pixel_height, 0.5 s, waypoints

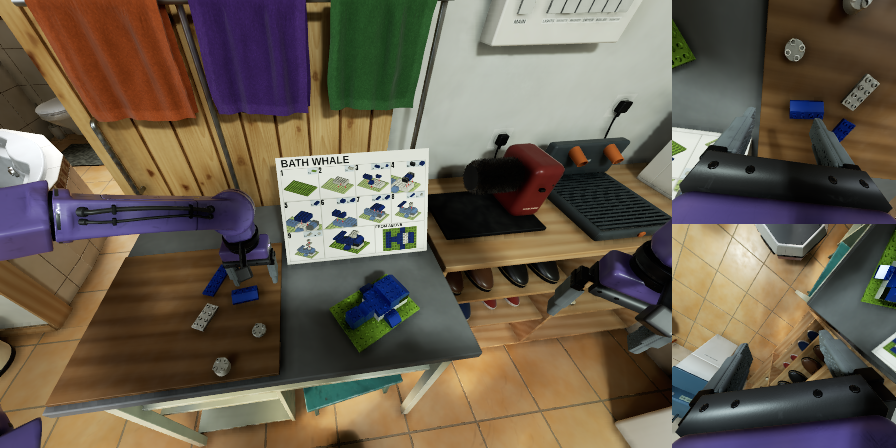R 398 397 190, 0 100 0, -82 0 57, 94. L -189 536 367, 0 100 0, -100 0 -10, 76. Base. Camera 634, 0 70 71, 100 0 0

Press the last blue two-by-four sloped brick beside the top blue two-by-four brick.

R594321237 L241286060500482501500 B500500500
